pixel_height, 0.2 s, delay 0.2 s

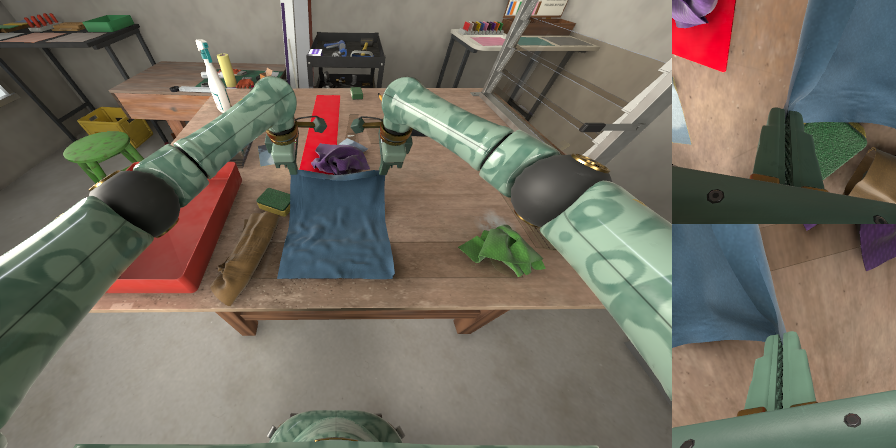R 131 387 520, 0 96 26, 0 -26 96, 2. L -117 385 520, 1 96 27, 0 27 -96, 2. Base. Head 0 50. Camera 494, 0 77 64, 100 0 0

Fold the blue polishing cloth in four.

R382168101501500500498 L293168104501500500498
